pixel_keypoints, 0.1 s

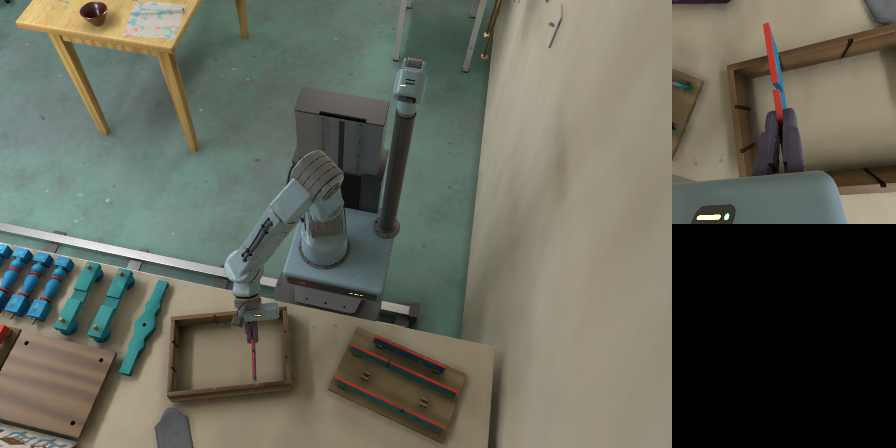R -222 300 1508, 7 97 22, -99 8 -7, 5. Base. Camera 1554, 1 -53 -85

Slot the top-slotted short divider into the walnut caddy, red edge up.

R411606504419669504413670504 B500500500
